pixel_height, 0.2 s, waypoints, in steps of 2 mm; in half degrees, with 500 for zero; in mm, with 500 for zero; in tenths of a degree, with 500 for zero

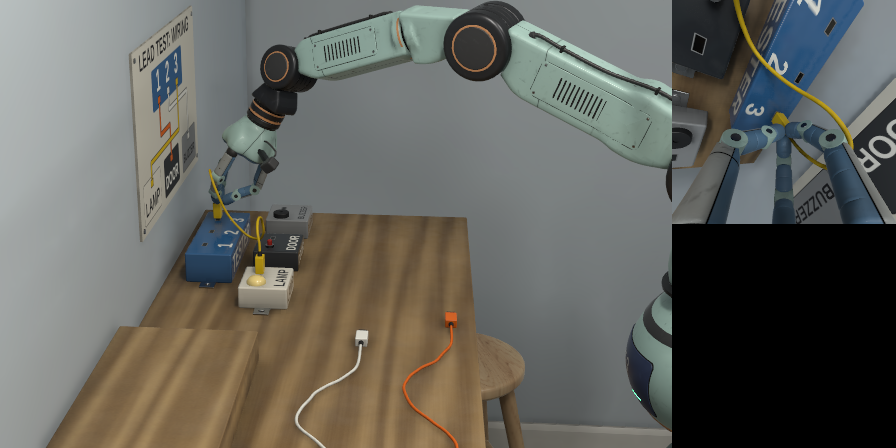R -192 614 1807, -47 88 3, -88 -47 7, 2, tips 0 -7 144, 9 5 146, -9 5 145. Base. Camera 1557, 0 34 94, 100 0 0

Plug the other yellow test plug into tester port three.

R222201466500500499498t500500499i495496498m506497497
